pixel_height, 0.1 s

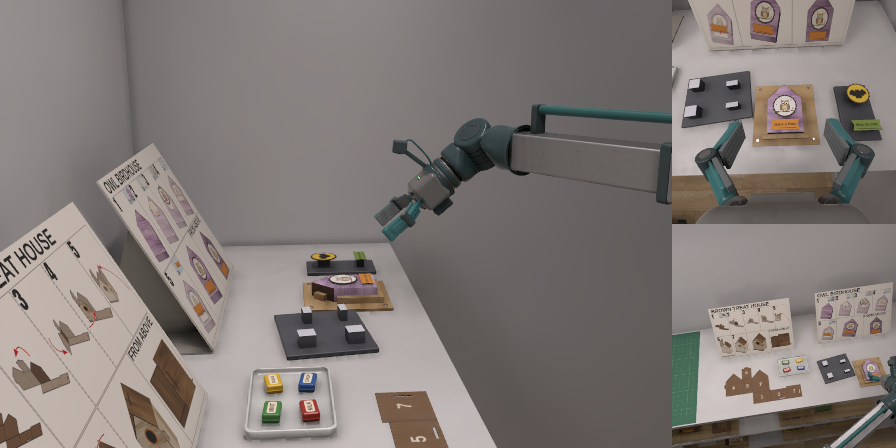R 81 313 1229, -75 66 -5, -7 0 100, 96. Camera 442, 0 24 97, 100 0 0

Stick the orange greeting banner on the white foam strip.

R381224136500500500500
